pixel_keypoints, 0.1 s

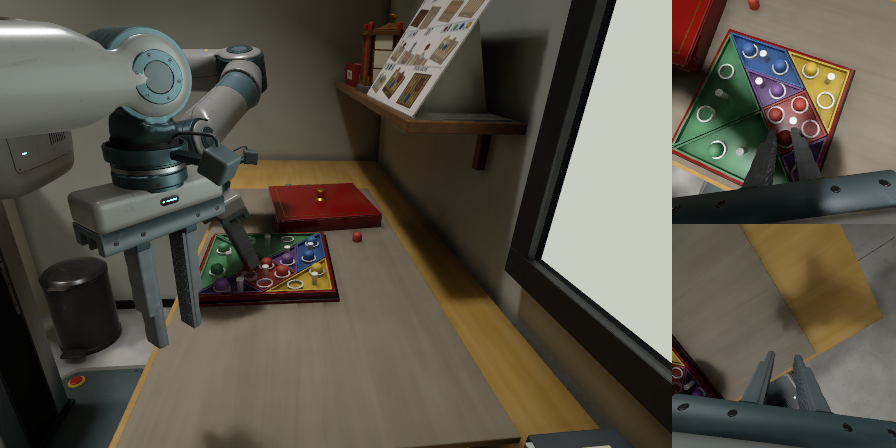R -180 111 422, -4 92 40, -55 31 -77, 31. L -176 69 769, 24 78 57, 60 34 -72, 24. Base. Camera 1247, 4 -92 -40

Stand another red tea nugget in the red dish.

R323500500 L387483502416559505408547499
